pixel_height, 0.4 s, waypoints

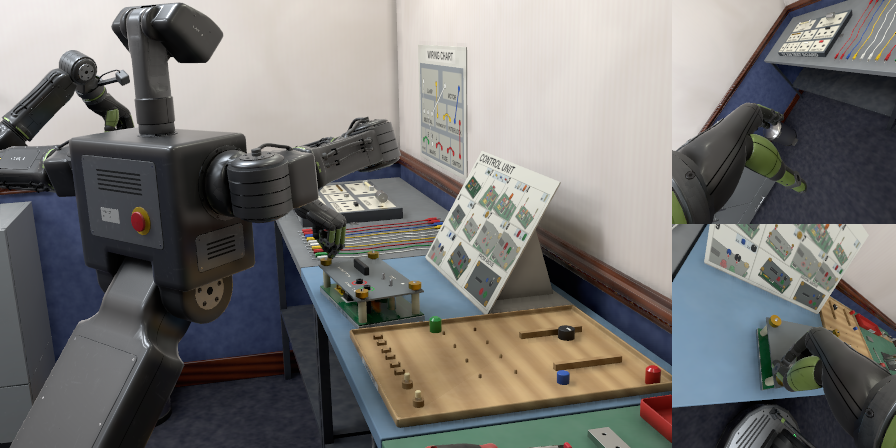R -35 495 1649, 0 100 1, 97 0 -25, 0, tips 28 49 119, 18 46 120, 7 44 67, -10 41 60, -22 41 54. L -534 258 1851, 0 100 -1, -31 -1 -95, 96, tips 15 12 123, 21 -106 124, 4 -106 125, -13 -107 122, -28 -104 102. Base. Camera 579, -1 25 97, 100 5 0

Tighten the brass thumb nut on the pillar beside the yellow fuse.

R329255084500506501505t486483506i498515505m499500506r500499505l500499505 L119146321500500500500 B500500500
